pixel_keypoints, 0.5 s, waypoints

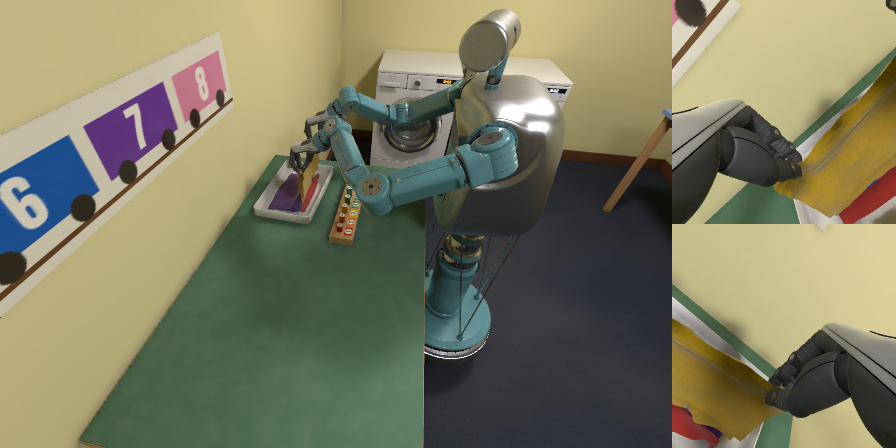R -93 -330 1328, -18 71 68, -95 -30 6, 0, tips 15 35 125, 21 49 125, 4 51 125. L -127 -197 1190, -18 71 68, 95 30 -5, 0, tips 15 -39 125, 23 -50 126, 5 -49 126. Base. Camera 818, 1 -75 -66

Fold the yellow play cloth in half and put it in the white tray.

R481338506479380506475378506t501515495i499492496m500496498 L468377507466421507461419507t502482494i497511495m500505498 B500500500
